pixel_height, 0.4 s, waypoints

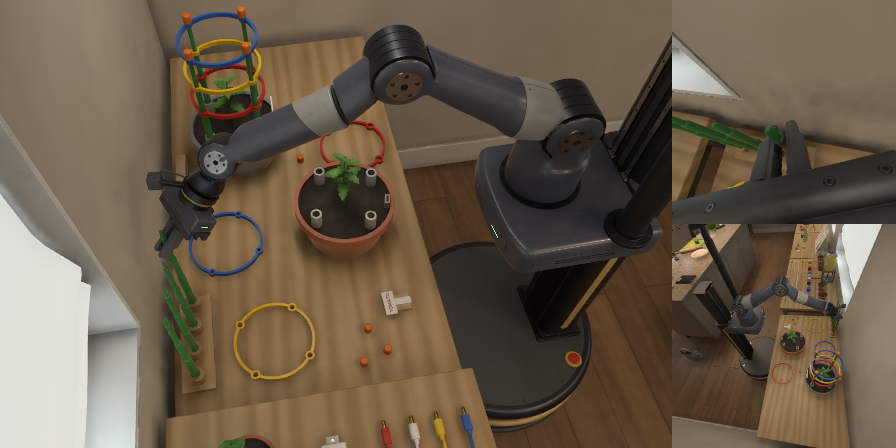R -332 948 587, -57 73 -39, -57 0 82, 8. Base. Camera 1213, -1 83 56, 100 1 0

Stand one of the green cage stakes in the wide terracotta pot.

R156231319500500500492
